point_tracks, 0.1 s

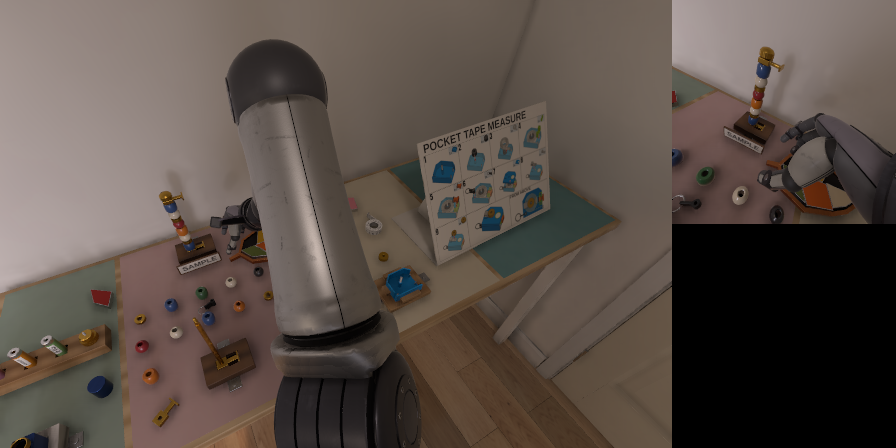R -238 34 719, -44 75 49, -40 -65 64, 32, tips 13 9 104, 13 70 106, 5 37 62, -8 34 55. Base. Head -79 46. Camera 654, 0 -70 -72
0: (242.6, 195.0, 0.660)
1: (228.4, 246.9, 0.702)
2: (224.0, 230.7, 0.736)
3: (0.013, 0.009, 0.104)
4: (0.013, 0.070, 0.106)
5: (0.005, 0.037, 0.062)
6: (-0.008, 0.034, 0.055)
base: (0.000, 0.000, 0.000)
head: (-1.371, 0.798)

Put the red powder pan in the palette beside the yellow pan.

0: (239.4, 194.4, 0.651)
1: (225.1, 246.8, 0.694)
2: (220.8, 230.2, 0.727)
3: (0.013, 0.008, 0.104)
6: (-0.008, 0.033, 0.055)
